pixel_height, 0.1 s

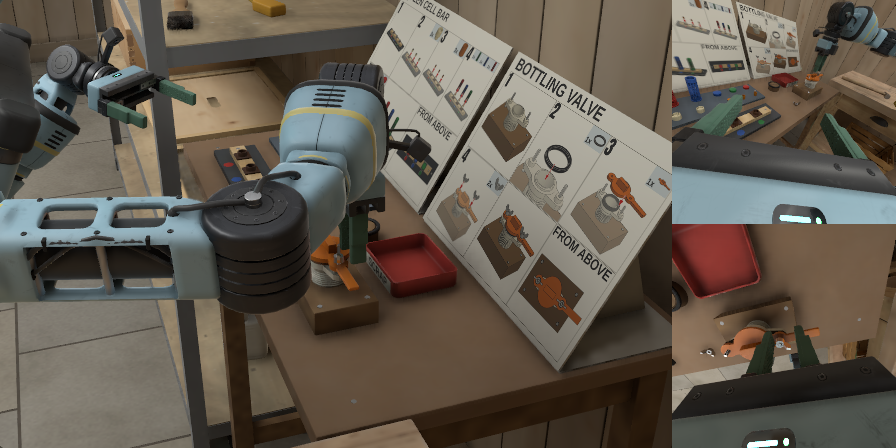R 13 579 998, 0 100 -2, 31 -2 -95, 29. L -290 535 1383, 84 15 -53, -53 -1 -85, 110. Base. Camera 691, -1 48 88, 100 2 0

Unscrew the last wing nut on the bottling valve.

R340245112500500500494 L164108156 B500500500
